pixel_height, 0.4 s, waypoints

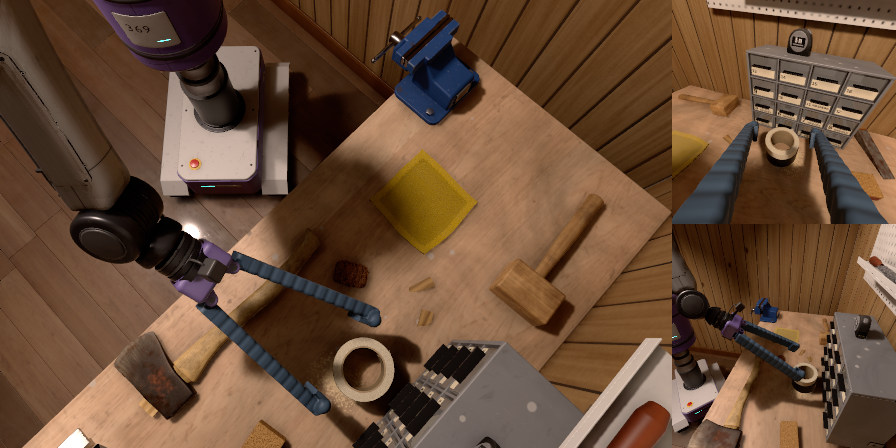R 7 790 -35, 69 58 -43, -53 -1 -85, 134. Camera 942, -1 97 24, 100 1 0

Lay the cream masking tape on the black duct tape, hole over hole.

R320343192501499500500
